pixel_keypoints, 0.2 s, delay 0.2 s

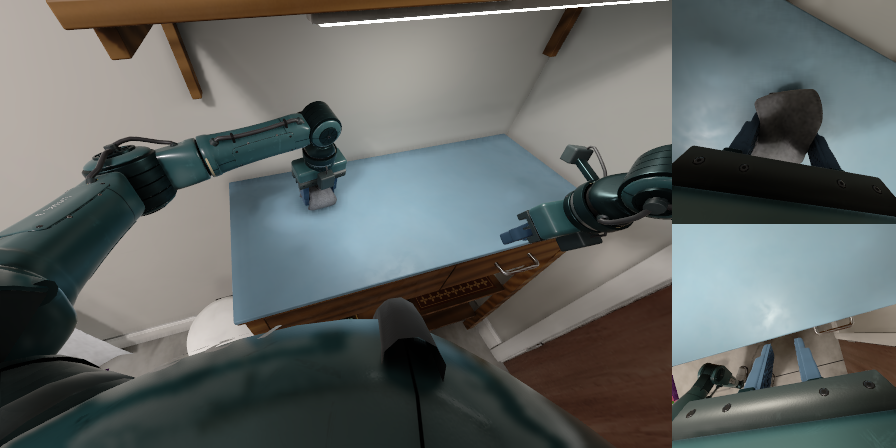R 330 21 465, -8 31 95, 98 -17 14, 30. L -44 -71 638, -8 51 85, 89 -35 29, 57. Base. Head 12 50. Camera 613, 0 -65 -76

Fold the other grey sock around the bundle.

R745481500 L483405500491451496471461506 B500500500 E499500
